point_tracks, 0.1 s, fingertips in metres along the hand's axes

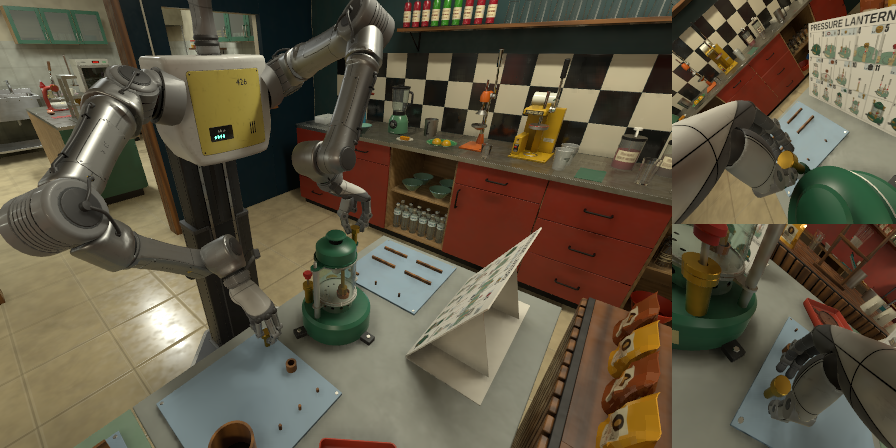R -184 278 825, 0 88 48, 75 32 -58, 39, tips 14 23 134, 26 78 135, 7 78 135, -11 43 71. L 49 9 850, 0 87 49, -83 27 -48, 19, tips 16 -33 133, 26 -69 135, 6 -68 135, -11 -46 61. Base. Camera 700, 0 -88 -48
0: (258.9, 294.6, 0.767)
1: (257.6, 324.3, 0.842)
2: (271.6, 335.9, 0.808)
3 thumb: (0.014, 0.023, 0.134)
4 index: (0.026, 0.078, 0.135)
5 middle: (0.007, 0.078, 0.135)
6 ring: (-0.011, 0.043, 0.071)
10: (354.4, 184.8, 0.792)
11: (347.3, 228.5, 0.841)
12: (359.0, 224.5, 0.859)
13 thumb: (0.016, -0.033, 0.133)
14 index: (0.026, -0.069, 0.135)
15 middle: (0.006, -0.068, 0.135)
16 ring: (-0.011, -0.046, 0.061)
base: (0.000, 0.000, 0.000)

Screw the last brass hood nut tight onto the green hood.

0: (258.8, 294.4, 0.767)
1: (257.5, 324.2, 0.842)
2: (271.5, 335.7, 0.808)
3 thumb: (0.014, 0.023, 0.135)
4 index: (0.026, 0.079, 0.136)
10: (354.6, 184.6, 0.792)
11: (349.5, 227.7, 0.844)
12: (356.7, 225.2, 0.856)
13 thumb: (0.015, -0.042, 0.131)
14 index: (0.025, -0.064, 0.134)
15 middle: (0.006, -0.064, 0.134)
